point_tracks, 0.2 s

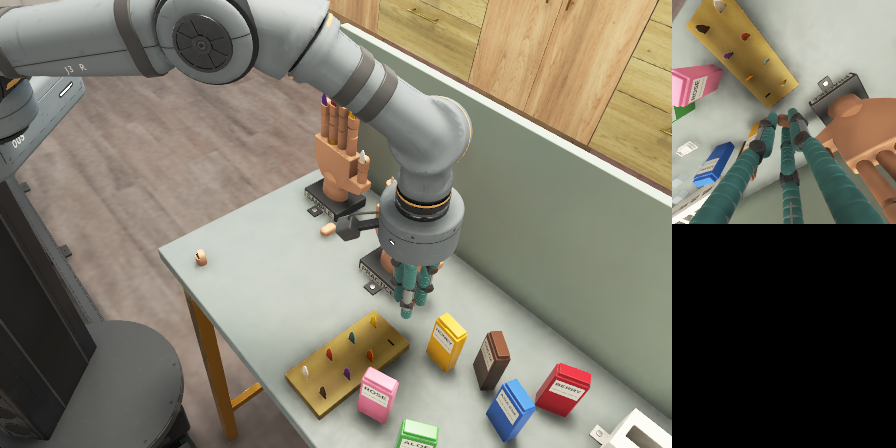R 107 111 740, 3 69 73, -69 -51 51, 20. Base. Camera 682, 4 -70 -71
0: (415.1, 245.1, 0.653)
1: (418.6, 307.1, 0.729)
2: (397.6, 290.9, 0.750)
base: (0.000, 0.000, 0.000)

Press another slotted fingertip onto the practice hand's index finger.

0: (392.3, 242.9, 0.648)
1: (405.4, 310.2, 0.715)
2: (386.3, 300.7, 0.732)
